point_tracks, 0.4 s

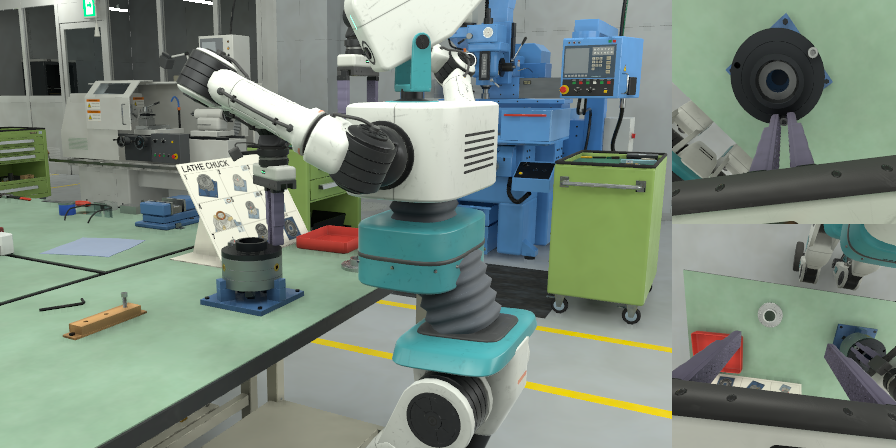R 55 -240 1632, 0 98 20, -50 17 -85, 128. L -134 33 1493, 1 98 20, -50 -16 85, 12. Base. Camera 1256, 0 -98 -20
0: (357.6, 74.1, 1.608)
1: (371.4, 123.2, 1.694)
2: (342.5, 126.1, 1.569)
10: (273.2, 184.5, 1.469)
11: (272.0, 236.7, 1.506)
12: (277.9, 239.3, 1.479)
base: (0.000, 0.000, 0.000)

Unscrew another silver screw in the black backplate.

0: (357.5, 74.1, 1.608)
1: (371.3, 123.3, 1.694)
2: (342.3, 126.1, 1.569)
10: (273.0, 184.6, 1.469)
11: (266.7, 236.8, 1.506)
12: (282.5, 239.3, 1.479)
